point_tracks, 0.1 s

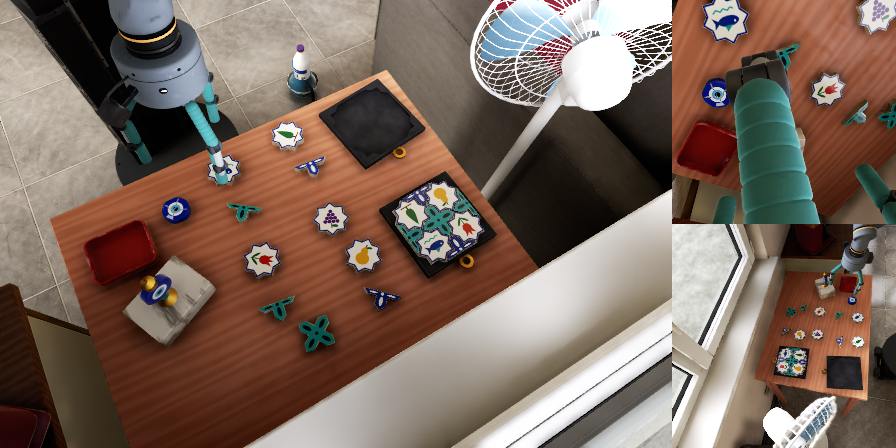R -217 -110 692, -3 52 85, 97 -18 14, 128. Base. Camera 836, 2 -39 -92
0: (172.0, 91.9, 0.589)
1: (144.6, 159.5, 0.681)
2: (242.3, 144.1, 0.702)
base: (0.000, 0.000, 0.000)

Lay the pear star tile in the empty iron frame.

0: (170.8, 91.6, 0.589)
1: (143.9, 159.3, 0.681)
2: (241.6, 143.8, 0.701)
base: (0.013, -0.004, 0.048)
